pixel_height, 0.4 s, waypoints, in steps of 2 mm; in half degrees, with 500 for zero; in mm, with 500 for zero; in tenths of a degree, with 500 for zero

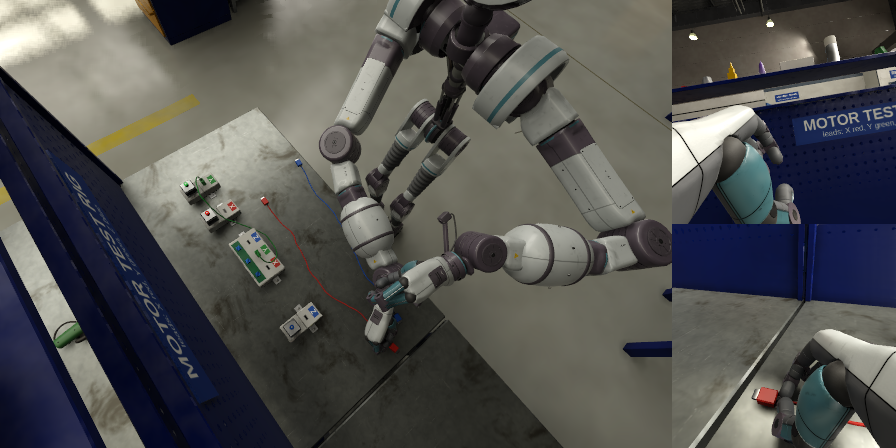R 257 1106 37, 39 84 -38, -70 0 -71, 0, tips 25 45 133, 29 64 136, 8 55 83. L 138 702 130, -75 65 -13, 46 65 60, 18, tips 24 -32 133, 25 -85 135, 9 -55 92. Base. Camera 1969, 7 92 38, 100 -8 0

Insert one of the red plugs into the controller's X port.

R388342444500500500500t499505497i500494496m500500496 L372291634500500500501t500501500i500500500m500500500
